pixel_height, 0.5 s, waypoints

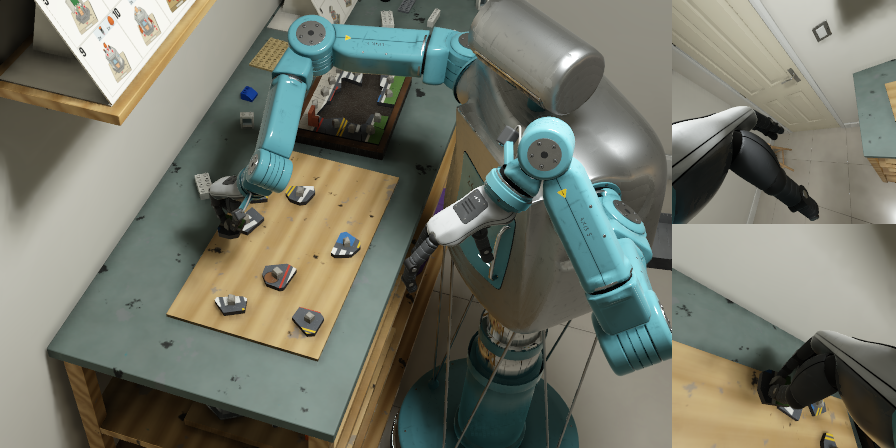R -188 1395 1352, -1 100 0, -75 0 66, 2, tips 15 35 124, 15 61 125, 7 43 72. L 172 977 868, 0 100 0, 93 0 37, 96, tips 15 12 123, 21 -106 124, 4 -106 125. Base. Camera 1509, 1 72 70, 100 -2 0

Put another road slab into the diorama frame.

R245153121499549499498t500501500i500500500m500500500 L448265532
